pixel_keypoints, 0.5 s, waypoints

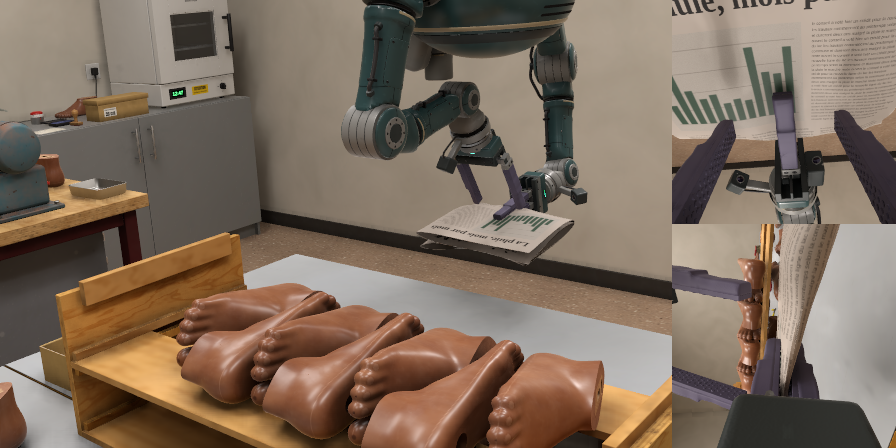R 305 -9 1585, -65 40 -64, 18 90 39, 5. L 296 -45 1567, 40 72 58, -74 -13 66, 80. Camera 585, -7 -96 -27

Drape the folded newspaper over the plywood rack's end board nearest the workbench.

R695446498662476499663490498 L648387511639463506686474506
